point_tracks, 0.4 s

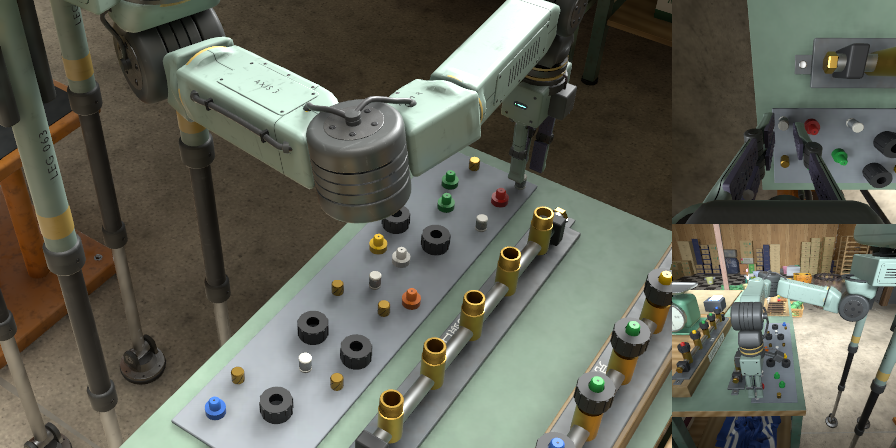R 251 -82 1341, 0 72 69, -58 56 -59, 24. Camera 916, 0 -72 -69
0: (535.4, 88.1, 1.258)
1: (530.5, 152.9, 1.354)
2: (515.1, 170.1, 1.328)

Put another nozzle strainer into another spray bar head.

0: (534.1, 96.4, 1.267)
1: (529.5, 160.1, 1.363)
2: (514.2, 177.3, 1.337)
